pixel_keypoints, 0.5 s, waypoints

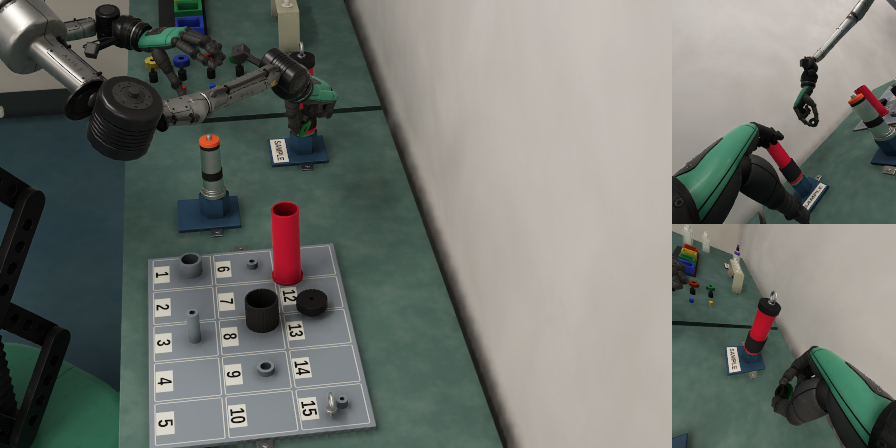R -63 -183 2048, -11 69 72, 55 -56 62, 7, tips 15 31 124, 15 62 125, 6 44 65, -10 42 57, -22 41 52. L -273 -287 2193, 64 75 14, -62 40 67, 96, tips 15 12 123, 21 -106 124, 4 -106 125, -12 -107 122, -28 -104 102. Base. Camera 1184, 0 -82 -58

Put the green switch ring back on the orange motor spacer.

R456285466424328477432322474t500507498i501493498m500500500r500500500l500500500 B500500500
